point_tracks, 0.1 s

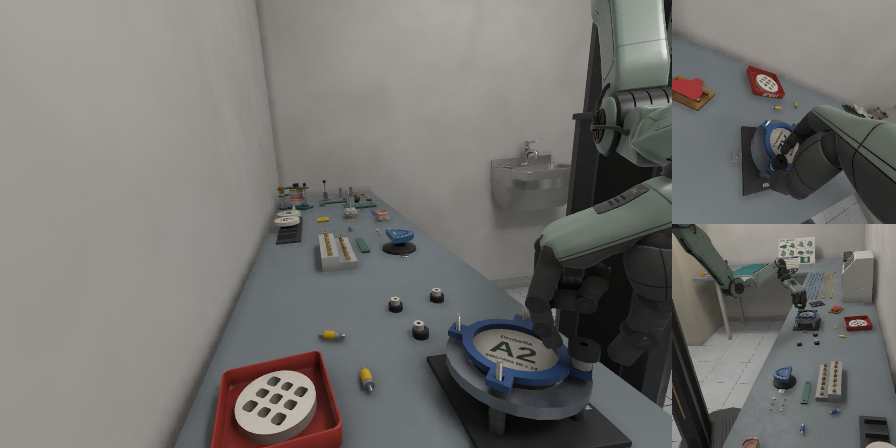R 252 117 320, 8 96 25, -85 -6 52, 20, tips 19 29 149, 20 83 150, 8 53 86, -13 49 79. Camera 317, -8 -96 -25
0: (599.3, 224.1, 0.290)
1: (610.3, 343.5, 0.309)
2: (560.0, 333.5, 0.330)
3: (0.019, 0.029, 0.149)
4: (0.020, 0.083, 0.150)
5: (0.008, 0.053, 0.086)
6: (-0.013, 0.049, 0.079)

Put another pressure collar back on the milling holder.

0: (599.2, 224.1, 0.290)
1: (610.1, 343.4, 0.310)
2: (560.0, 333.5, 0.330)
5: (0.008, 0.053, 0.089)
6: (-0.013, 0.049, 0.080)
